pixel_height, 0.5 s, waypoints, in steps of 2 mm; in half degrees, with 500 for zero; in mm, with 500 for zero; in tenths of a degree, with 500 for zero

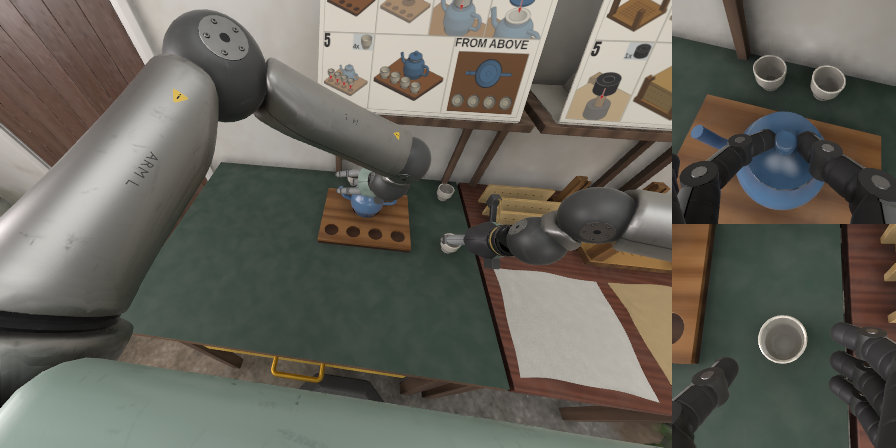R 324 510 354, 3 82 57, 100 0 -4, 70, tips 0 -45 145, 23 43 147, 0 43 146, -23 43 147. L 95 471 532, -4 67 75, 100 0 5, 14, tips 0 18 145, 23 -89 139, 0 -13 147, -23 -88 140. Base. Camera 1383, 0 78 62, 100 0 0

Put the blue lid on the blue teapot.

R463239437500500500499t500500500i500500500m500500500r500501500 L368181456500500500520t500511500i500493495m500485499r500492495 B500500500
